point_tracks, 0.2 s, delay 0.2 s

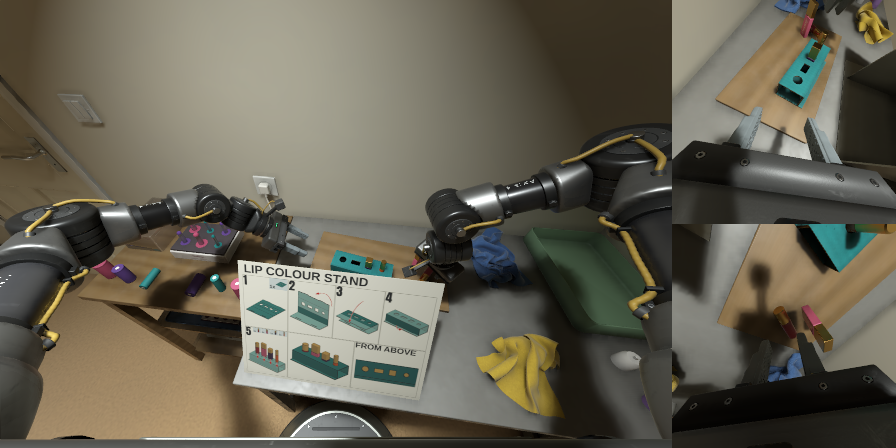R 277 130 659, 22 41 89, -58 -67 45, 36. L -101 63 709, 77 43 47, 3 71 -70, 60. Base. Camera 1463, 0 -70 -72
0: (438.8, 256.2, 0.552)
1: (438.8, 275.6, 0.646)
2: (423.6, 260.7, 0.671)
10: (267.1, 226.8, 0.652)
11: (301.4, 253.5, 0.681)
12: (303.1, 233.6, 0.736)
base: (0.000, 0.000, 0.000)

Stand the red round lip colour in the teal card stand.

0: (430.4, 258.3, 0.566)
1: (438.1, 272.2, 0.658)
2: (420.5, 260.8, 0.685)
10: (267.0, 226.8, 0.652)
11: (301.2, 253.5, 0.681)
12: (303.0, 233.6, 0.737)
